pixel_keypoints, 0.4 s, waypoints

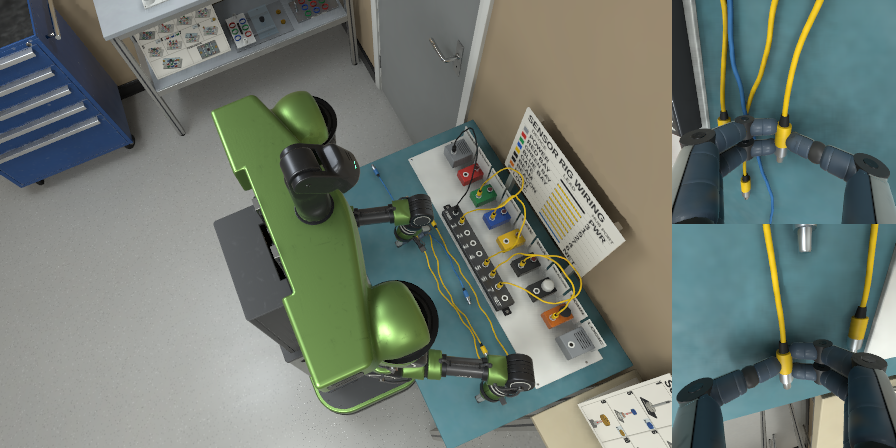R 478 494 1460, 34 37 86, 87 -47 -13, 7, tips 0 -11 125, 12 13 130, -12 13 130. L 268 43 1670, 35 20 92, -81 56 19, 7, tips 0 10 125, 12 -14 130, -12 -14 130. Base. Camera 2434, -11 -39 -92

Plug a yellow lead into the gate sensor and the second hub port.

R650730463660737460666733458t500511494i500487493m500486493 L568496447581513444583506447t500488493i500513492m500513492 B500500500
